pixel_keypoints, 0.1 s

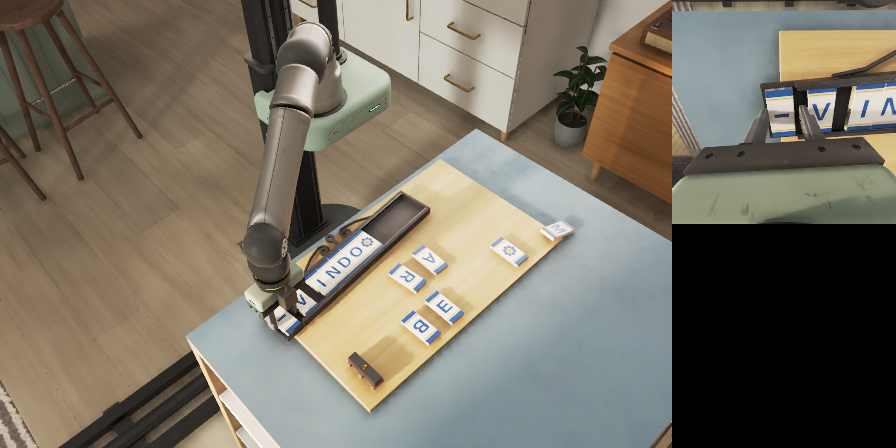R -108 183 1265, 7 66 75, 69 -57 44, 43. Base. Camera 1091, -7 -66 -75

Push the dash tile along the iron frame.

R446570508 B500500500
